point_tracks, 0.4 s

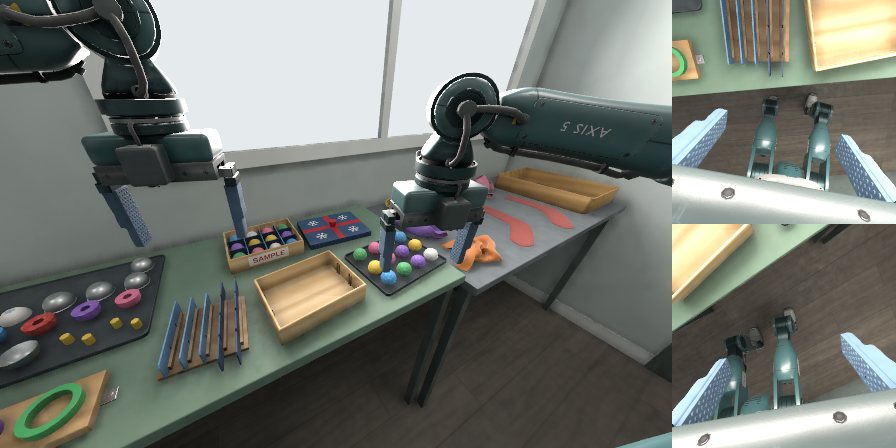R 134 54 349, 0 87 49, 99 -8 15, 110. L -188 9 293, 0 87 49, 99 -8 15, 110. Base. Head -10 30. Camera 487, 0 -87 -49
0: (439.1, 183.7, 0.289)
1: (381.4, 261.9, 0.339)
2: (459.1, 253.2, 0.358)
10: (154.6, 131.9, 0.233)
11: (243.3, 225.9, 0.302)
12: (135.8, 234.7, 0.283)
base: (0.000, 0.000, 0.000)
head: (-0.168, 0.517)

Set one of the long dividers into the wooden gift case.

0: (438.6, 183.8, 0.290)
1: (381.1, 261.8, 0.340)
2: (458.7, 253.1, 0.359)
10: (155.1, 132.1, 0.234)
11: (243.3, 225.8, 0.303)
12: (136.2, 234.6, 0.284)
base: (0.095, -0.058, 0.074)
